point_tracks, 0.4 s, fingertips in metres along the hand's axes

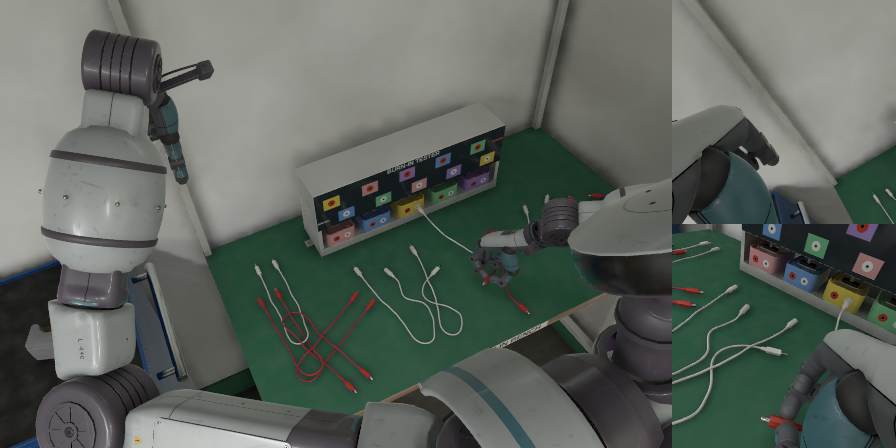R 379 138 1404, -10 85 52, -63 -46 63, 0, tips 24 45 133, 28 69 135, 9 56 78. L -280 -126 952, 8 68 73, 43 63 -64, 84, tips 22 14 152, 22 -126 154, 8 -55 93. Base. Camera 1190, -8 -68 -73
0: (499.7, 238.4, 1.341)
1: (490.9, 280.8, 1.398)
2: (484.5, 276.6, 1.410)
3 thumb: (0.024, 0.045, 0.133)
4 index: (0.028, 0.069, 0.135)
5 middle: (0.009, 0.056, 0.078)
10: (145.2, 86.8, 0.865)
11: (176.2, 165.5, 0.918)
12: (161.2, 131.8, 0.985)
13 thumb: (0.022, 0.014, 0.152)
14 index: (0.022, -0.126, 0.154)
15 middle: (0.008, -0.055, 0.093)
base: (0.000, 0.000, 0.000)

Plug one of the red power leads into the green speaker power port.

0: (494.7, 218.4, 1.371)
1: (481.0, 260.1, 1.428)
2: (477.7, 255.1, 1.445)
3 thumb: (0.027, 0.058, 0.126)
4 index: (0.030, 0.056, 0.128)
14 index: (0.022, -0.130, 0.153)
15 middle: (0.008, -0.054, 0.093)
